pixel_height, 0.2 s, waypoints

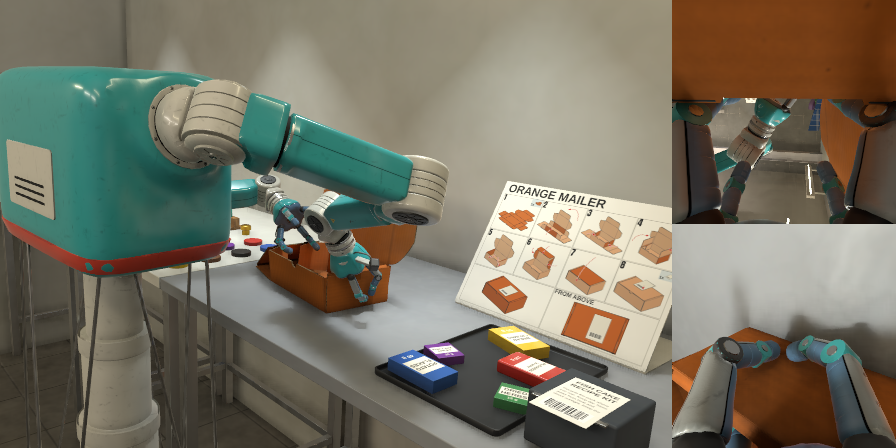R 77 420 1232, 41 86 30, -91 37 18, 15, tips 0 -14 121, 12 0 120, 0 14 120, -12 0 120. L -58 336 1397, 52 35 -78, 44 67 60, 94, tips 0 53 124, 53 0 124, 0 -55 123, -55 0 123. Base. Camera 448, 1 21 98, 100 -4 0

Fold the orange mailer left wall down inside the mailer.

R364293027500500500486t500504498i496500498m498495497r507500496 L305238103498500499502t500503500i505500499m500500500r500500500
